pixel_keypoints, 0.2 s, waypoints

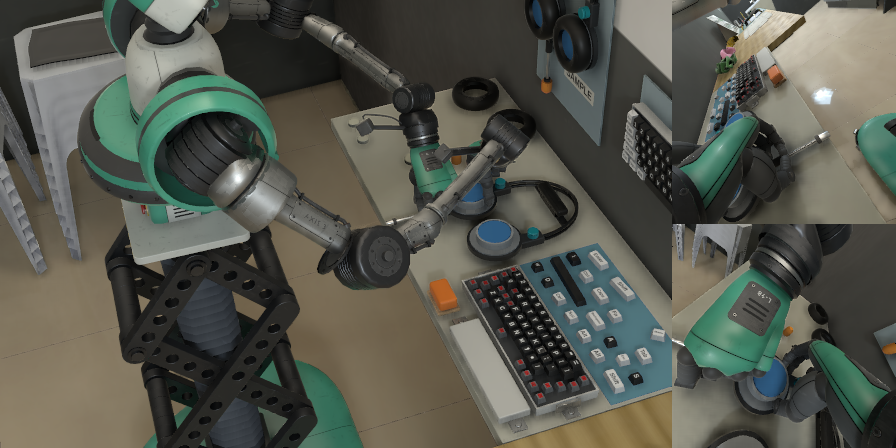R 270 -63 1868, 10 74 66, -13 -65 75, 43, tips 10 19 124, 22 79 125, 6 75 125, -10 40 66, -21 39 60. L 167 -13 1871, 4 75 66, -32 -62 72, 0, tips 20 -38 106, 20 -52 108, 7 -45 62, -10 -43 56, -22 -42 51. Base. Camera 1249, -9 -74 -66

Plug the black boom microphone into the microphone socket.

R638377502641467504635442498t506509500i502494500m500497500r500500498l500500499 L597407502593478502597488502t498492496i501509494m500500500r500500500l500500500 B500500500
